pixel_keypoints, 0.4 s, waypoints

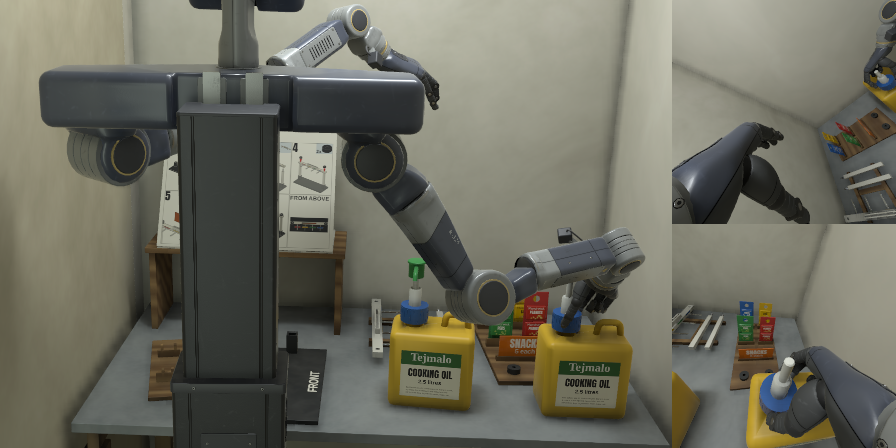R 471 184 1759, -39 82 43, 46 -23 86, 52, tips 14 11 124, 24 78 126, 7 77 126, -10 40 66, -22 39 59. L 153 -247 1860, 7 79 61, -98 18 -12, 96, tips 15 12 123, 21 -106 124, 4 -106 125, -13 -107 122, -28 -104 102. Base. Camera 859, 2 -96 -28

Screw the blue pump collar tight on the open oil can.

R752570487720638510741633488t502518498i499493499m499493498r500500495l501501497 L569250500 B500500500
